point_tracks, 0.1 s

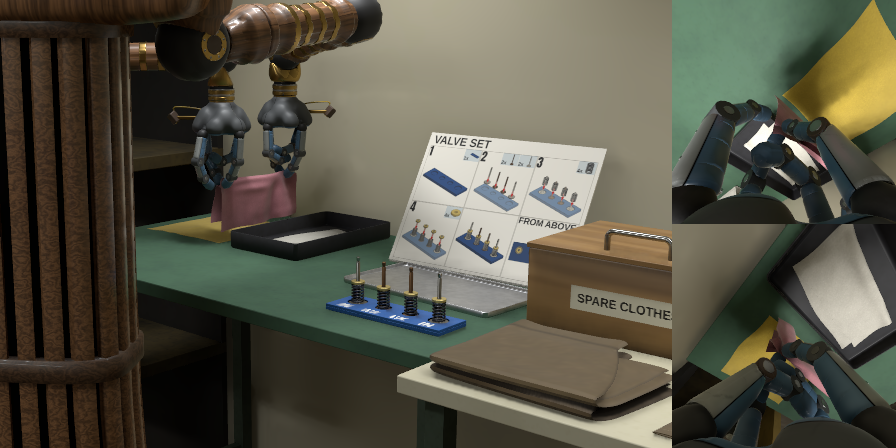R -124 -129 2615, -1 98 19, -67 14 -73, 0, tips 0 35 115, 9 0 178, 0 -7 140, -10 1 178. L -259 -100 2467, -1 98 19, -74 -13 66, 0, tips 0 9 178, 37 0 179, 0 -11 178, 26 0 114. Base. Camera 1377, 0 -98 -20
0: (283.8, 120.1, 2.592)
1: (286.6, 169.3, 2.622)
2: (280.8, 170.1, 2.608)
3: (0.000, 0.035, 0.115)
4: (0.009, 0.000, 0.178)
5: (0.000, -0.007, 0.140)
6: (-0.010, 0.001, 0.178)
10: (220.9, 126.9, 2.445)
11: (218.6, 179.0, 2.474)
12: (224.5, 179.9, 2.461)
13: (0.000, 0.009, 0.178)
14: (0.037, 0.000, 0.179)
15: (0.000, -0.011, 0.178)
16: (0.026, 0.000, 0.114)
base: (0.000, 0.000, 0.000)

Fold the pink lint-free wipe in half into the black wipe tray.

0: (293.4, 120.2, 2.604)
1: (296.5, 169.1, 2.635)
2: (290.8, 170.0, 2.620)
3: (0.000, 0.034, 0.119)
4: (0.006, 0.000, 0.176)
5: (0.000, -0.013, 0.130)
6: (-0.005, 0.000, 0.175)
10: (232.3, 126.9, 2.456)
11: (230.3, 178.6, 2.486)
12: (236.3, 179.6, 2.473)
13: (0.000, 0.005, 0.177)
14: (0.038, 0.000, 0.179)
15: (0.000, -0.006, 0.176)
